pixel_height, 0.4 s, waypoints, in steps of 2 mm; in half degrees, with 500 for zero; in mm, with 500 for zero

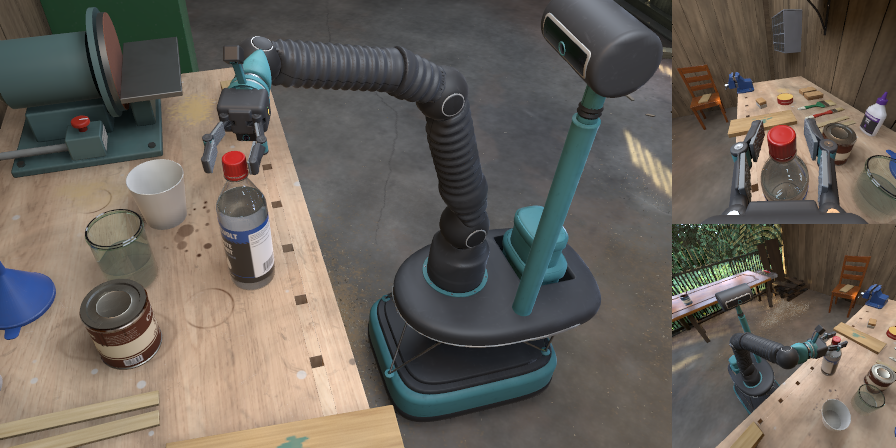R -152 485 636, -7 13 -99, -100 0 7, 52. Camera 1609, -1 69 72, 100 1 0

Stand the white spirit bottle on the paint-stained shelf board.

R233160562493453500460
